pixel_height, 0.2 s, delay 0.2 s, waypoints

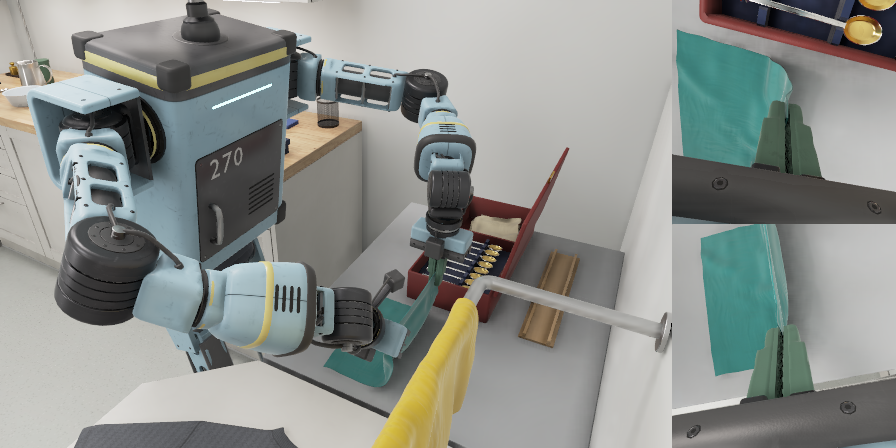R 71 618 660, 32 75 58, 86 3 -52, 2. L 191 634 854, -3 100 3, 85 4 -52, 2. Base. Camera 750, -1 50 86, 100 2 0

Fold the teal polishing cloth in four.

R393351112499500497498 L442287098499500498499 B501500500
